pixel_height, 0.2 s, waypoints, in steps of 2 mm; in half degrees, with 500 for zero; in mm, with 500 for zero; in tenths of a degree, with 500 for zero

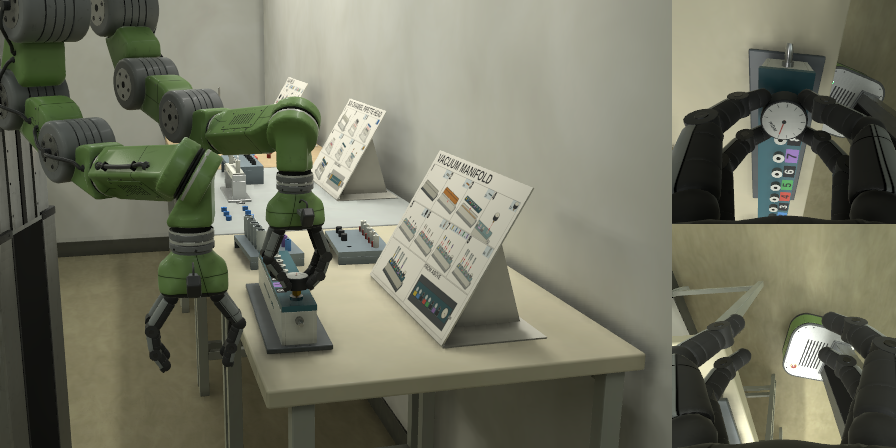R -191 450 1102, 0 100 0, -98 0 -20, 68, tips 18 -42 146, 18 42 146, -18 42 146, -18 -42 147. L -65 420 1355, 0 100 0, -97 0 -26, 23, tips 19 19 146, 18 -19 146, -18 -18 146, -18 18 146. Base. Camera 1384, 0 23 97, 100 0 0

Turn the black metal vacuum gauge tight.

R195354467500500500501t500500500i500501500m500500500r500499500 L295278482500500500502t500502500i500499500m500498500r500501500 B500500500
